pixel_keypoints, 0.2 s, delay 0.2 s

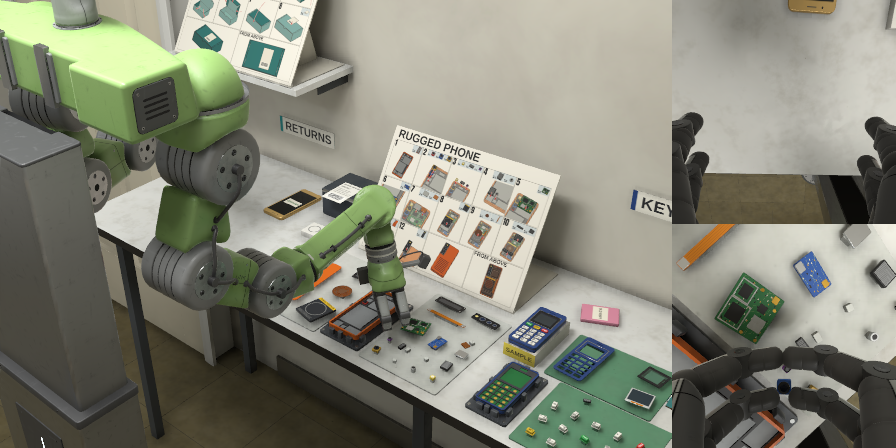R 116 198 1710, 18 91 38, 12 37 -92, 0, tips 18 -7 130, 18 7 130, -18 11 132, -18 -12 132. L -286 -121 2035, 3 86 50, 75 32 -59, 126, tips 18 74 147, 18 -74 147, -18 -74 147, -18 74 147. Base. Camera 1077, -3 -86 -50

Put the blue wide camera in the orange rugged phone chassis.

R533535542545610538542616540t500501499i500499500m500495498r500506497 L373353500 B500500500
